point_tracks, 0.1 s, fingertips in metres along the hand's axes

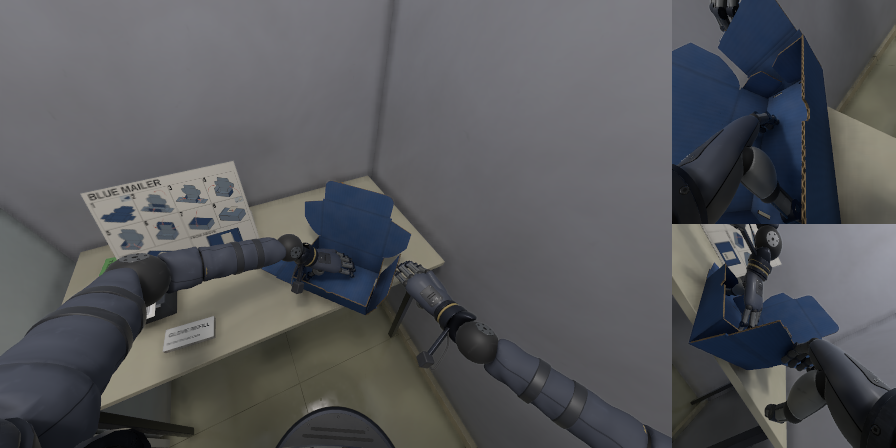R 200 168 665, 3 7 100, -61 -79 7, 69, tips 15 5 125, 21 89 126, 4 88 125, -13 90 121, -27 90 109. L -19 173 795, 0 54 84, -100 7 -5, 96, tips 15 26 115, 21 -119 116, 4 -120 117, -12 -120 113, -28 -117 93. Base. Camera 703, 0 -69 -73
0: (422.0, 293.5, 0.546)
1: (417.9, 297.0, 0.662)
2: (397.4, 271.1, 0.668)
3 thumb: (0.015, 0.005, 0.125)
4 index: (0.021, 0.089, 0.126)
5 middle: (0.004, 0.088, 0.125)
6 ring: (-0.013, 0.090, 0.121)
7 little: (-0.027, 0.090, 0.109)
10: (328.6, 260.5, 0.695)
11: (311.7, 277.1, 0.792)
12: (346.8, 274.1, 0.798)
13 thumb: (0.015, 0.026, 0.115)
14 index: (0.021, -0.119, 0.116)
15 middle: (0.004, -0.120, 0.117)
16 ring: (-0.012, -0.120, 0.113)
17 little: (-0.028, -0.117, 0.093)
base: (0.000, 0.000, 0.000)

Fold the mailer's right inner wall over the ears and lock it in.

0: (412.6, 291.0, 0.554)
1: (408.7, 290.8, 0.674)
2: (387.8, 266.4, 0.673)
3 thumb: (0.015, 0.004, 0.125)
7 little: (-0.028, 0.092, 0.108)
10: (328.1, 261.8, 0.698)
11: (311.3, 278.3, 0.795)
12: (346.3, 275.4, 0.801)
13 thumb: (0.017, 0.024, 0.117)
14 index: (0.021, -0.119, 0.115)
15 middle: (0.004, -0.118, 0.118)
16 ring: (-0.013, -0.121, 0.113)
